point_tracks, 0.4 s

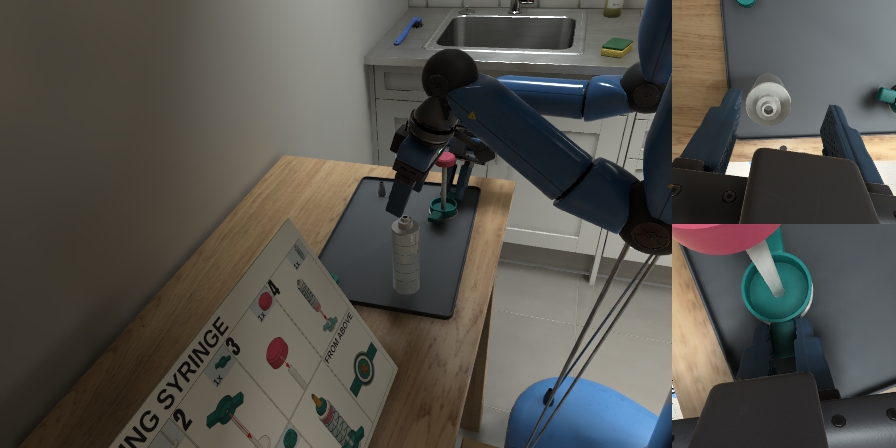R 252 -68 1205, -24 97 9, -84 -25 48, 21. L 115 -48 916, -18 68 71, 49 -56 67, 67. Base. Camera 696, -9 -81 -58
0: (465.6, 137.6, 1.194)
1: (460.0, 193.9, 1.195)
2: (442.4, 189.6, 1.215)
10: (426.1, 136.3, 0.831)
11: (414.9, 180.6, 0.945)
12: (393.3, 208.4, 0.886)
base: (0.000, 0.000, 0.000)

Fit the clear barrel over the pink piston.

0: (465.3, 138.0, 1.195)
1: (455.2, 193.2, 1.201)
2: (446.6, 191.1, 1.211)
10: (424.9, 142.5, 0.828)
11: (413.7, 186.3, 0.942)
12: (389.3, 213.0, 0.885)
